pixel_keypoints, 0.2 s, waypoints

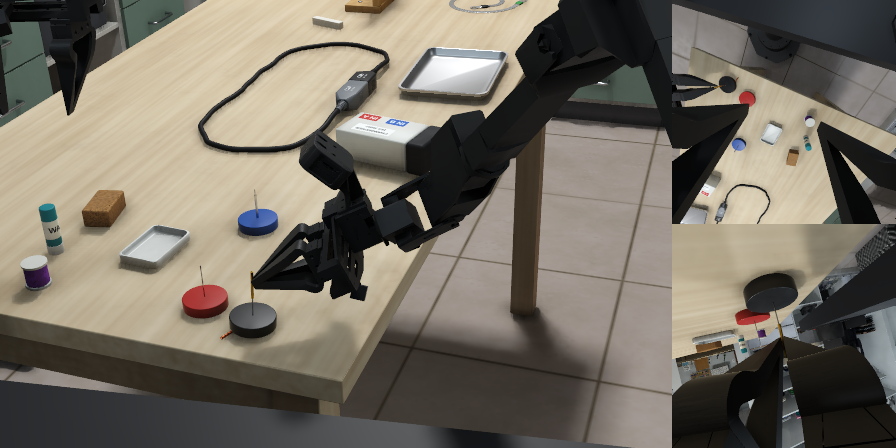R -76 55 1010, -89 39 24, -3 46 -89, 2. L -277 -115 910, 8 89 45, -97 -3 23, 66. Camera 1393, -5 -87 -48

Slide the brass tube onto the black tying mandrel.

R529525505428585503425598507 L173130500
